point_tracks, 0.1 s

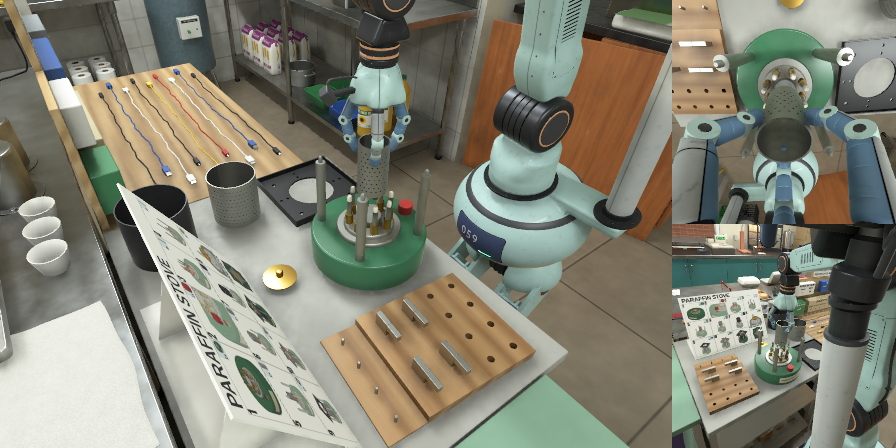R 66 -130 750, 1 77 64, 1 -64 77, 49, tips 0 -32 146, 28 16 146, -29 16 146. Base. Camera 627, 0 -77 -64
0: (376.7, 79.9, 0.673)
1: (374.1, 158.4, 0.723)
2: (371.9, 138.1, 0.777)
3: (0.000, -0.032, 0.146)
4: (0.028, 0.016, 0.146)
5: (-0.029, 0.016, 0.146)
base: (0.000, 0.000, 0.000)

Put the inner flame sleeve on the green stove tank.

0: (376.3, 80.8, 0.675)
1: (373.5, 156.8, 0.730)
2: (371.8, 140.8, 0.772)
3: (0.000, -0.016, 0.141)
4: (0.009, 0.005, 0.139)
5: (-0.010, 0.006, 0.139)
